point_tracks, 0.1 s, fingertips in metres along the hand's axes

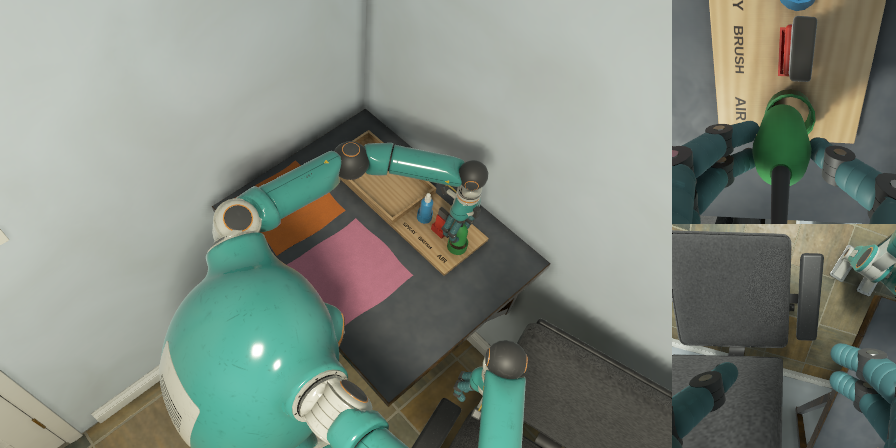R 311 376 1332, 1 56 83, -86 -41 29, 69, tips 0 -44 145, 12 43 146, -12 43 146. L 338 16 1715, 3 57 82, 76 -54 35, 35, tips 0 26 145, 12 -26 146, -12 -26 146. Base. Camera 1550, -2 -55 -83
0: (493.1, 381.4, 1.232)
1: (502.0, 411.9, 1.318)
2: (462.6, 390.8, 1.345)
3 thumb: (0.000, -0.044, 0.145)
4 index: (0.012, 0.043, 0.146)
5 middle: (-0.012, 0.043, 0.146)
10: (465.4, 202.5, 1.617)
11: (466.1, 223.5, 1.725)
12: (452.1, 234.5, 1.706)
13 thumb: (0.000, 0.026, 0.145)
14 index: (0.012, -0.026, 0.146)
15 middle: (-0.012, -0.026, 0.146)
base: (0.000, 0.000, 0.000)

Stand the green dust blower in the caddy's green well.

0: (493.0, 381.4, 1.232)
1: (502.1, 412.0, 1.318)
2: (462.2, 390.7, 1.345)
3 thumb: (0.000, -0.045, 0.146)
10: (466.6, 202.8, 1.625)
11: (465.6, 224.9, 1.730)
12: (455.3, 233.0, 1.716)
13 thumb: (0.000, 0.015, 0.141)
14 index: (0.012, -0.018, 0.145)
15 middle: (-0.012, -0.017, 0.144)
